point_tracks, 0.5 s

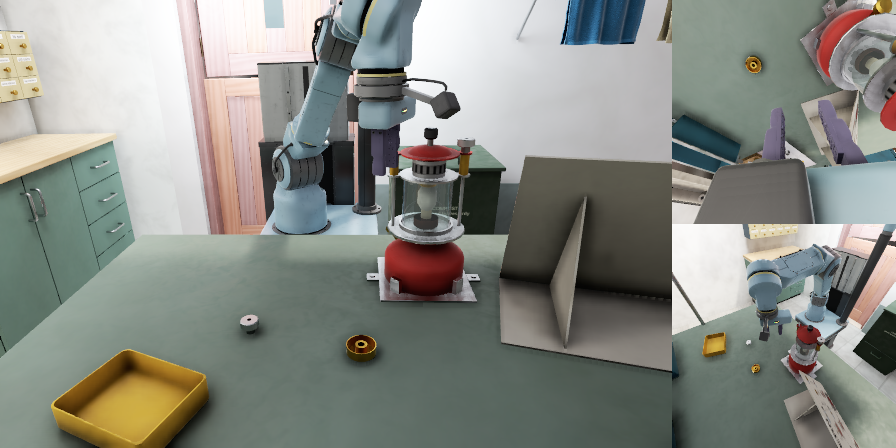R 61 -80 589, 3 92 38, 48 -35 81, 35. Base. Camera 405, -3 -92 -39
0: (380.5, 71.0, 0.543)
1: (371.7, 169.3, 0.567)
2: (387.7, 159.7, 0.611)
base: (0.000, 0.000, 0.000)

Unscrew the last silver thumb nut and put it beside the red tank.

0: (448.9, 33.0, 0.596)
1: (429.6, 123.6, 0.628)
2: (456.6, 119.5, 0.654)
